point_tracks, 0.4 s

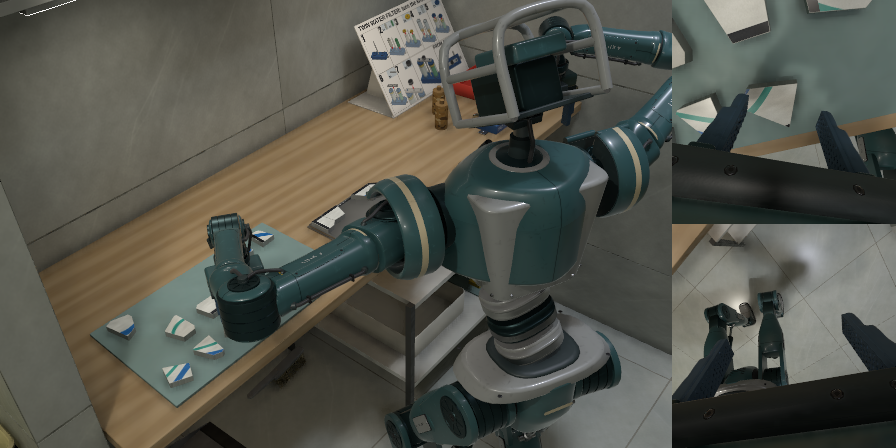R 460 -219 1550, 6 80 59, 93 -26 27, 110. L -192 180 1436, 6 80 59, 94 -24 23, 69. Base. Camera 1033, -6 -80 -59
0: (548.8, 74.1, 1.479)
1: (517.1, 131.1, 1.533)
2: (566.7, 117.9, 1.567)
10: (232.8, 266.0, 1.365)
11: (262.3, 304.9, 1.446)
12: (220.1, 316.6, 1.425)
base: (0.000, 0.000, 0.000)

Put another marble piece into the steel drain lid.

0: (548.7, 74.2, 1.479)
1: (517.0, 131.2, 1.533)
2: (566.7, 118.0, 1.567)
10: (226.2, 273.3, 1.358)
11: (255.4, 311.0, 1.442)
12: (213.8, 325.3, 1.415)
